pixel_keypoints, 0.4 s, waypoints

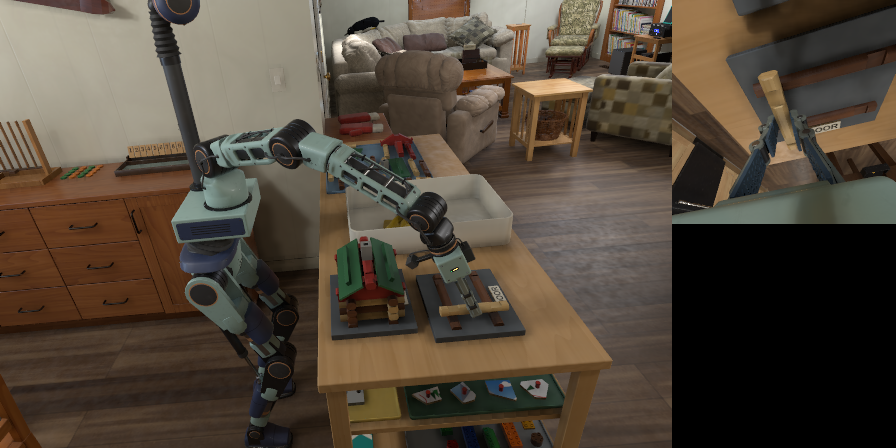R 322 190 1036, 47 76 44, -3 -48 87, 23. Base. Camera 764, -9 -87 -49

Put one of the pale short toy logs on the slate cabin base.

R617568503635625512633617493
